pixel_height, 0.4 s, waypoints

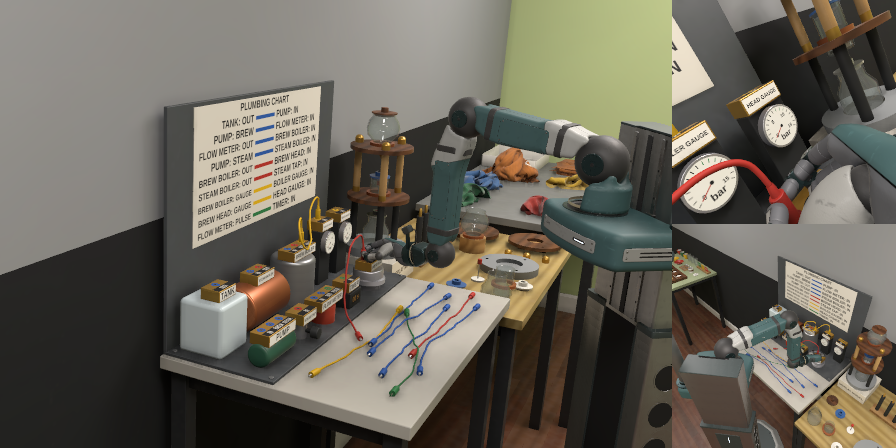R 106 678 2077, -94 35 1, 0 -2 100, 1, tips 21 36 105, 19 57 108, 6 45 63. Base. Camera 777, 2 27 96, 100 -6 0

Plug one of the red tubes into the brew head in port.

R357254101500501501499t501500500i500499500m500499500 B500500500
